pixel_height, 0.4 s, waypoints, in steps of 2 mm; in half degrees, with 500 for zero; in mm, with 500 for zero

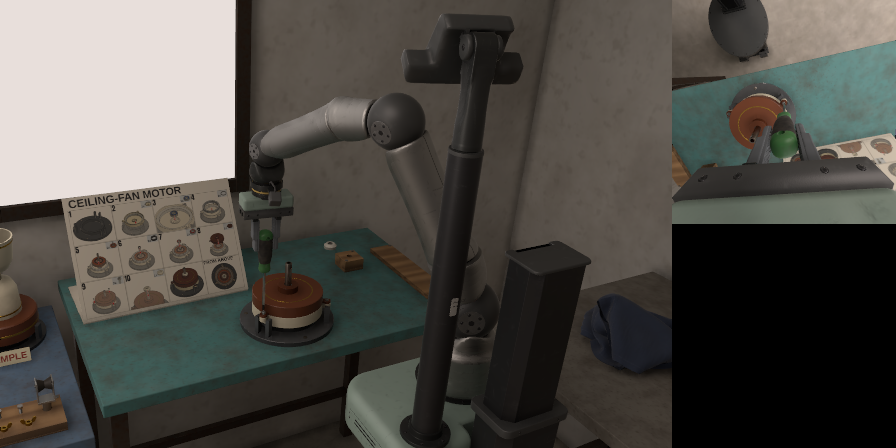R -113 699 1421, 0 100 0, -93 0 -37, 32. Camera 1748, 3 41 91, 100 -6 0

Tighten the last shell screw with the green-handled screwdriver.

R264247520500515500468
